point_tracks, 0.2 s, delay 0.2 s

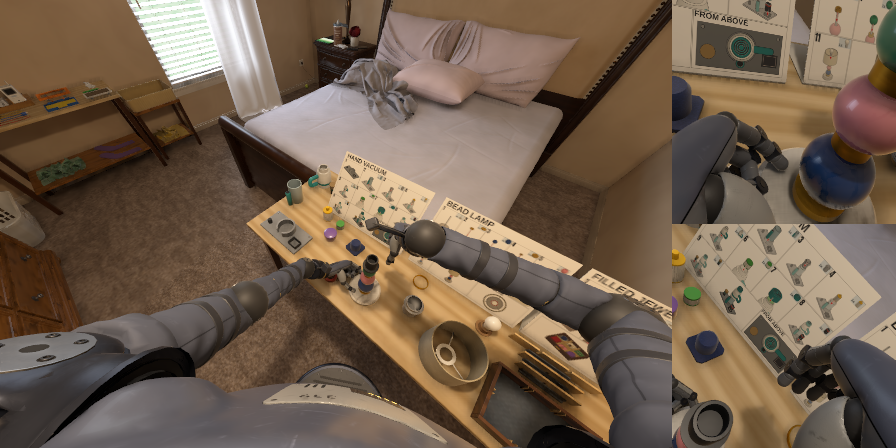R 158 77 643, -14 65 75, 29 -70 66, 61, tips 15 11 124, 21 86 126, 4 88 125, -13 88 122, -28 91 108. L 83 224 862, 65 73 23, -56 66 -50, 34, tips 17 -12 124, 16 -80 125, 6 -43 73, -10 -41 65, -21 -40 58. Base. Camera 858, 0 -61 -79
0: (405.9, 222.6, 0.553)
1: (388.1, 261.1, 0.616)
2: (391.9, 239.2, 0.670)
3: (0.015, 0.011, 0.124)
4: (0.021, 0.086, 0.126)
5: (0.004, 0.088, 0.125)
6: (-0.013, 0.088, 0.122)
7: (-0.028, 0.091, 0.108)
10: (336.4, 259.6, 0.834)
11: (352.8, 286.8, 0.848)
12: (360.1, 275.7, 0.875)
13: (0.017, -0.012, 0.124)
14: (0.016, -0.080, 0.125)
15: (0.006, -0.043, 0.073)
16: (-0.010, -0.041, 0.065)
17: (-0.021, -0.040, 0.058)
base: (0.000, 0.000, 0.000)

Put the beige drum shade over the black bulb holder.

0: (443.3, 204.6, 0.565)
1: (419.1, 244.8, 0.609)
2: (413.8, 232.3, 0.653)
3: (0.015, 0.020, 0.124)
4: (0.021, 0.072, 0.125)
5: (0.004, 0.069, 0.125)
6: (-0.013, 0.069, 0.122)
7: (-0.027, 0.072, 0.109)
10: (336.2, 260.1, 0.836)
11: (352.2, 287.6, 0.849)
12: (359.9, 275.9, 0.878)
13: (0.015, -0.010, 0.124)
14: (0.015, -0.083, 0.125)
15: (0.006, -0.043, 0.072)
